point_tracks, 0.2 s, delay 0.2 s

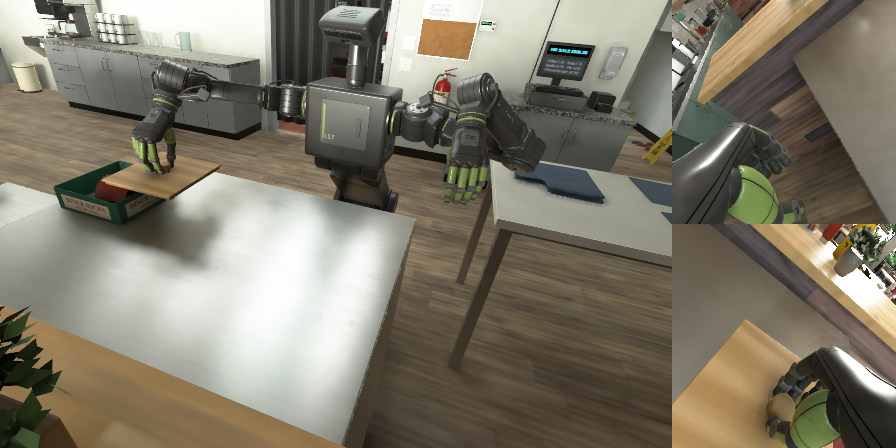R -435 -146 888, -5 84 54, -36 49 -79, 22, tips 15 26 124, 22 63 126, 4 63 125, -13 56 122, -27 58 109. L 251 -70 774, -6 85 52, 23 -50 84, 36, tips 15 -21 125, 21 -73 125, 4 -72 125, -12 -73 121, -28 -75 109. Base. Camera 491, 7 -85 -52
0: (152.1, 117.6, 0.823)
1: (169.0, 162.2, 0.905)
2: (156.6, 168.1, 0.872)
3: (0.015, 0.026, 0.124)
4: (0.022, 0.063, 0.126)
5: (0.004, 0.063, 0.125)
6: (-0.013, 0.056, 0.122)
7: (-0.027, 0.058, 0.109)
10: (463.2, 138.1, 0.711)
11: (448.7, 186.1, 0.797)
12: (449.9, 196.9, 0.750)
13: (0.015, -0.021, 0.125)
14: (0.021, -0.073, 0.125)
15: (0.004, -0.072, 0.125)
16: (-0.012, -0.073, 0.121)
17: (-0.028, -0.075, 0.109)
base: (0.000, 0.000, 0.000)

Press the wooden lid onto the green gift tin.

0: (115.9, 113.5, 0.829)
1: (133.3, 159.4, 0.904)
2: (124.4, 163.0, 0.882)
3: (0.018, 0.048, 0.117)
4: (0.020, 0.048, 0.121)
5: (0.004, 0.057, 0.123)
10: (463.3, 138.0, 0.711)
11: (448.8, 186.1, 0.797)
12: (450.0, 196.9, 0.750)
14: (0.021, -0.074, 0.125)
